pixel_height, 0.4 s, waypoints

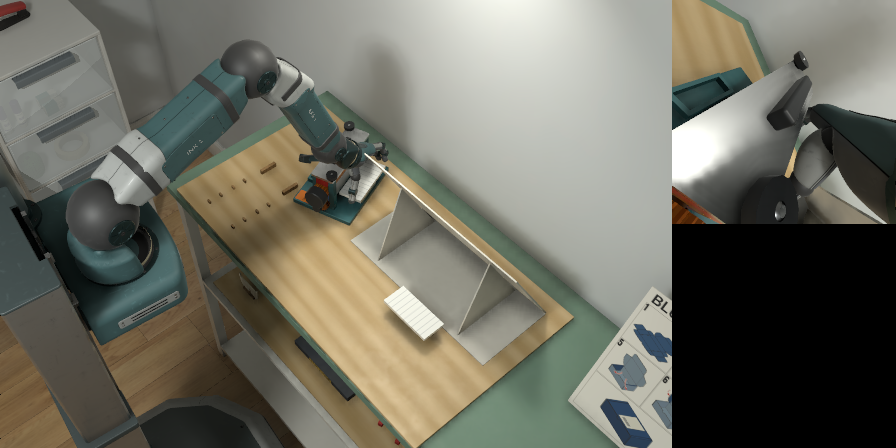R 40 1402 1239, 20 97 -11, 48 0 88, 96, tips 15 -27 114, 21 121 114, 4 122 116. Base. Camera 1467, -2 78 62, 100 2 0

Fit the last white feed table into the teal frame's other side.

R369171099500501500500t500499499i500501499m500500500 B500500500
